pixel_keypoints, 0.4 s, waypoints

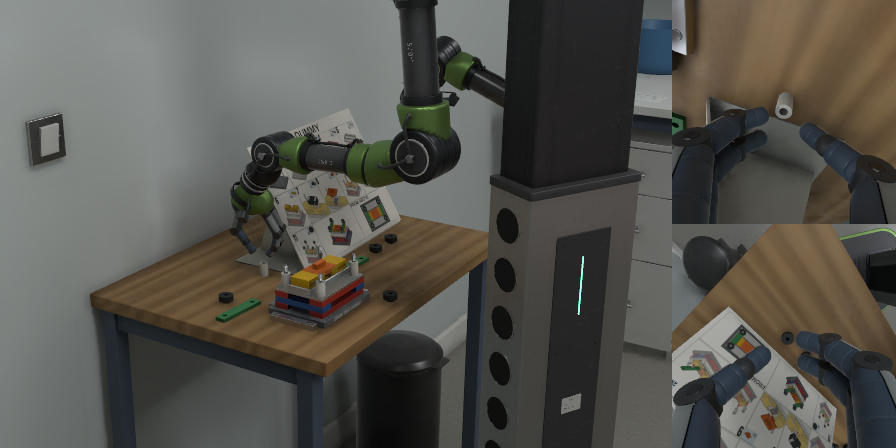R 194 -166 2357, 0 94 33, 38 31 -87, 22, tips 0 -20 146, 12 19 146, -12 19 147. L -158 49 2194, 13 87 47, -95 -3 32, 27, tips 0 22 145, 12 -21 146, -12 -22 147. Base. Camera 848, 0 -94 -34

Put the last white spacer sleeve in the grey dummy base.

R585312500579385501589394498t500500500i500500499m500500500 L415479505417553504434554505t500498500i500501500m500502500 B501500499
